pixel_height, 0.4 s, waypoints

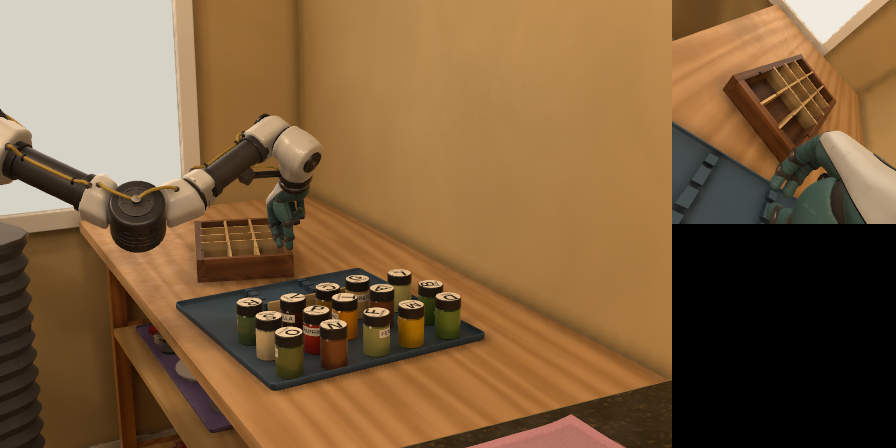R -105 520 1779, 11 99 3, -40 2 92, 12, tips 15 34 124, 24 60 125, 6 60 125, -10 40 66, -21 39 60. Base. Camera 637, 0 26 96, 100 1 0

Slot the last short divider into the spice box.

R309261109498489491500t500501500i500500500m500500500r499500500l500500500 B500500500
